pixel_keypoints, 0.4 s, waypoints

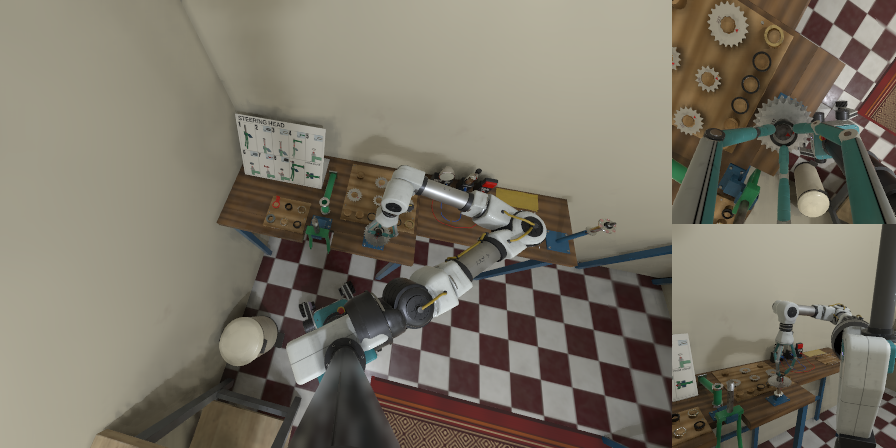R 179 27 923, 1 36 93, -22 91 -35, 32, tips 0 -22 199, 20 11 199, -19 11 199. Base. Camera 1785, 0 -36 -93

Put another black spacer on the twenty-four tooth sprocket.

R547494514542504509541516515t500502500i498499499m502499499 B500500500
